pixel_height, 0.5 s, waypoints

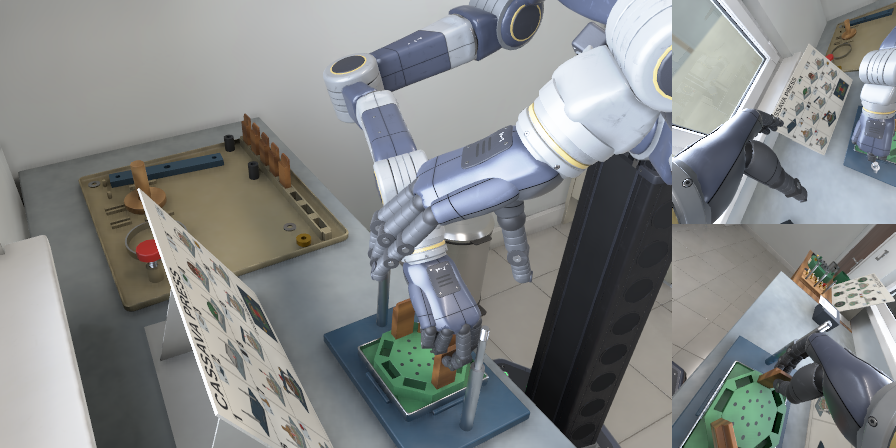R 147 609 550, 0 100 1, 43 1 -90, 9, tips 15 34 124, 24 58 126, 6 59 125, -10 43 55, -22 42 51. L 100 333 403, 0 100 0, 97 0 -22, 96, tips 15 12 123, 21 -106 124, 4 -106 125, -13 -107 122, -28 -104 102. Base. Camera 725, 0 59 81, 100 1 0

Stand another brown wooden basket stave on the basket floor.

R446356101500500500491t502516495i498491496m500493497r500499500l501500501 L452260392 B500500500
